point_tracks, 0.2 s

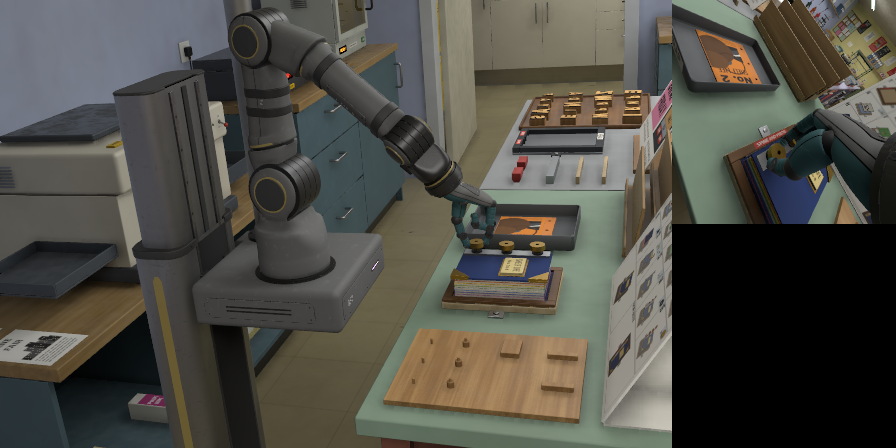R 235 28 1369, 9 94 34, 99 -12 7, 9, tips 13 24 104, 13 55 105, 5 37 54. Base. Camera 588, -10 -94 -34
0: (472.8, 170.9, 1.328)
1: (466.3, 240.5, 1.368)
2: (483.5, 238.4, 1.370)
3: (0.013, 0.024, 0.104)
4: (0.013, 0.055, 0.105)
5: (0.005, 0.037, 0.054)
base: (0.000, 0.000, 0.000)

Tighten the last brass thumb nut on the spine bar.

0: (471.9, 170.2, 1.328)
1: (469.4, 238.4, 1.372)
2: (481.1, 239.0, 1.365)
3: (0.014, 0.036, 0.101)
4: (0.015, 0.041, 0.101)
